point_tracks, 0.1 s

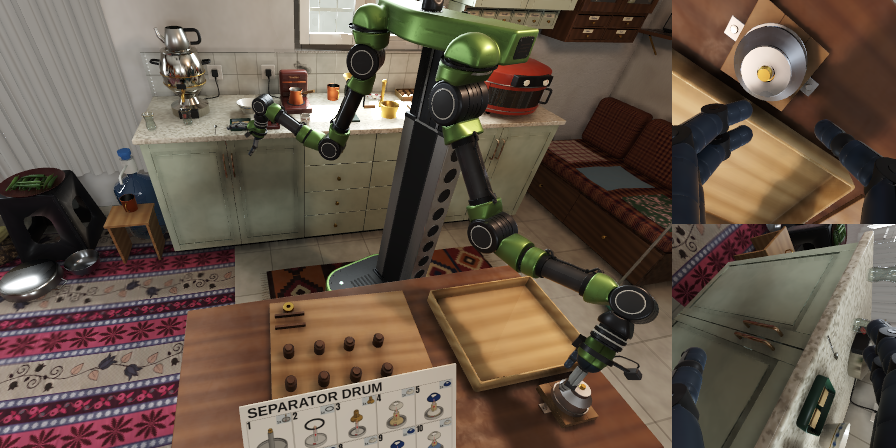R -447 -396 1618, -78 28 57, -54 -76 -37, 126, tips 0 -75 146, 12 74 147, -12 74 147. L 566 369 832, -5 75 66, -71 44 -55, 51, tips 0 34 145, 12 -34 147, -12 -33 147. Base. Camera 902, 6 -77 -64
0: (256.5, 128.1, 1.550)
1: (249.8, 152.0, 1.645)
2: (230.0, 125.7, 1.591)
3: (0.000, -0.075, 0.146)
4: (0.012, 0.074, 0.147)
5: (-0.012, 0.074, 0.147)
10: (595.7, 350.2, 0.753)
11: (563.4, 385.4, 0.813)
12: (573.3, 365.6, 0.851)
13: (0.000, 0.034, 0.145)
14: (0.012, -0.034, 0.147)
15: (-0.012, -0.033, 0.147)
base: (0.000, 0.000, 0.000)

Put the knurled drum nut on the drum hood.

0: (256.4, 128.1, 1.550)
1: (249.7, 152.0, 1.645)
2: (229.8, 125.8, 1.591)
10: (554.2, 336.8, 0.770)
11: (525.1, 371.9, 0.831)
12: (537.8, 353.7, 0.868)
15: (-0.012, -0.034, 0.147)
